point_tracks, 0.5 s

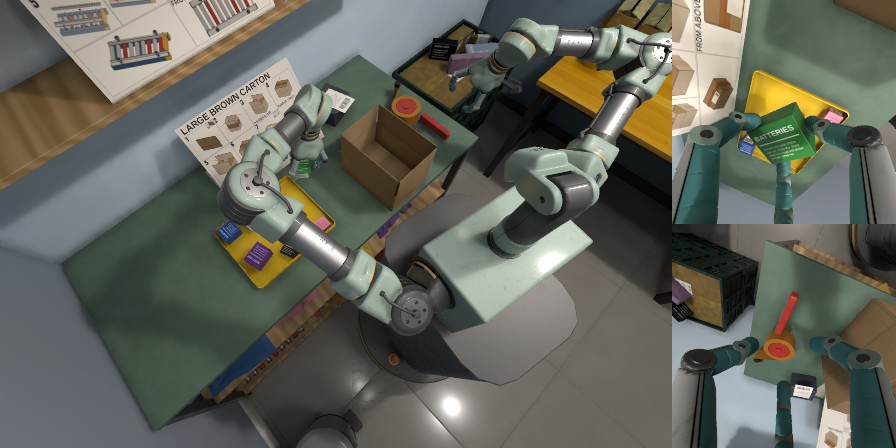R 392 -393 954, -15 11 98, -84 51 -18, 65, tips 0 -40 147, 35 20 147, -35 20 146. L -100 -166 916, -20 41 89, 98 1 21, 56, tips 0 34 146, 34 -18 146, -31 -18 146. Base. Camera 1782, -5 -40 -91
0: (488.8, 70.3, 0.836)
1: (474.6, 87.6, 0.961)
2: (453.2, 99.8, 0.946)
3: (0.000, -0.040, 0.147)
4: (0.035, 0.020, 0.147)
5: (-0.035, 0.020, 0.146)
10: (305.1, 139.3, 0.809)
11: (313.5, 166.6, 0.924)
12: (287.4, 165.5, 0.908)
13: (0.000, 0.034, 0.146)
14: (0.034, -0.018, 0.146)
15: (-0.031, -0.018, 0.146)
base: (0.000, 0.000, 0.000)

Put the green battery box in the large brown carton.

0: (488.9, 70.3, 0.836)
1: (474.7, 87.6, 0.961)
2: (453.3, 99.8, 0.946)
3: (0.000, -0.041, 0.147)
4: (0.035, 0.021, 0.147)
10: (360.9, 107.2, 0.762)
11: (360.2, 139.9, 0.875)
12: (341.0, 145.4, 0.853)
13: (0.000, 0.025, 0.143)
14: (0.015, -0.010, 0.140)
15: (-0.014, -0.013, 0.141)
